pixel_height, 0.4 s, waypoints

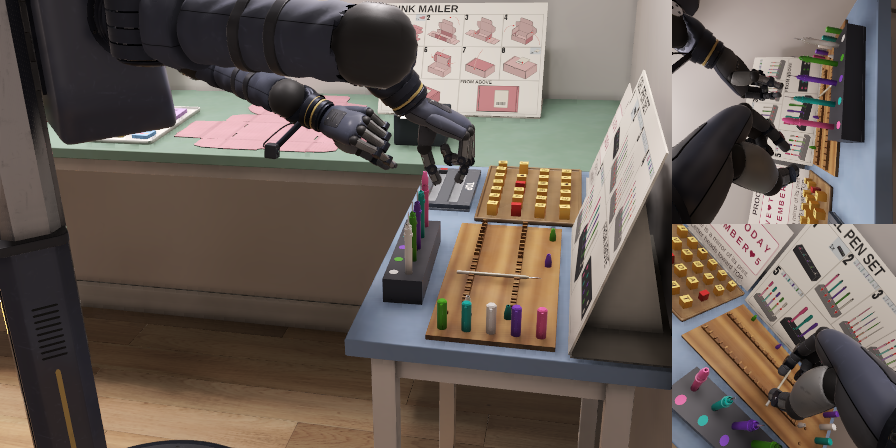R 155 455 1232, 3 100 1, 100 -3 2, 9, tips 15 30 124, 15 64 126, 7 43 74, -10 40 65, -21 39 60. L 67 486 1392, 77 64 -1, -30 37 88, 9, tips 15 -30 124, 15 -63 125, 6 -44 74, -10 -40 66, -21 -39 60. Base. Camera 615, -2 39 92, 100 5 0

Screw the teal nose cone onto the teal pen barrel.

R472210131499440500501t500500500i500500500m500500500r500500501l499500499 L386162130500500500499t500500500i500499500m500500500r500500499l501500499 B500500500
